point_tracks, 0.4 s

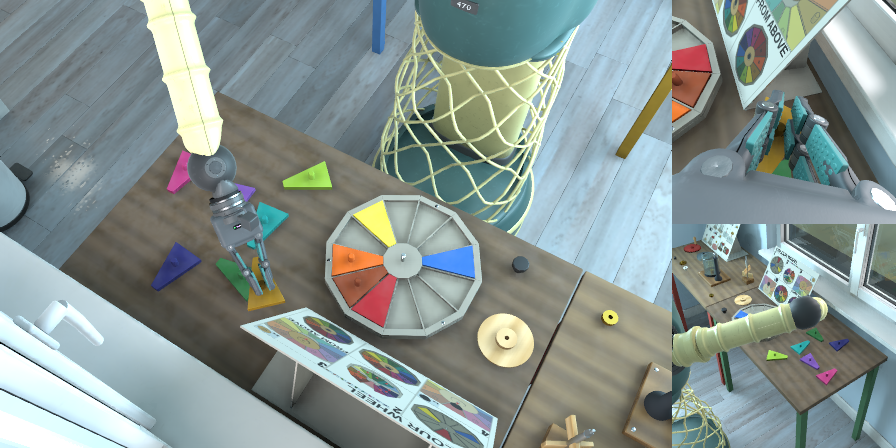R -141 108 1158, 36 91 21, -90 40 -19, 13. Camera 1977, -4 -48 -88
0: (235.1, 222.3, 1.133)
1: (268.0, 276.6, 1.161)
2: (252.1, 283.8, 1.155)

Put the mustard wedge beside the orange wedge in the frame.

0: (268.8, 196.0, 1.155)
1: (283.1, 256.7, 1.179)
2: (272.5, 258.2, 1.178)
